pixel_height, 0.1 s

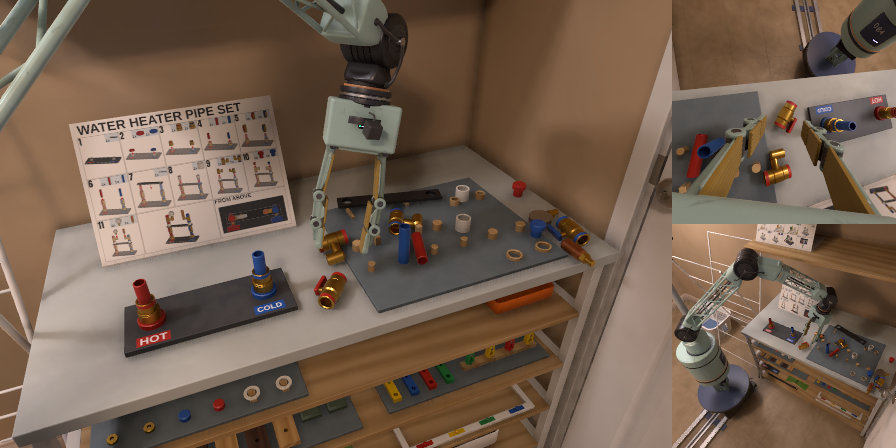R -9 508 723, -19 94 -30, -98 -20 -3, 70. Base. Camera 623, -2 55 83, 100 4 0

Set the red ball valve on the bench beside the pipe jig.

R336237105475515487500 B500500500
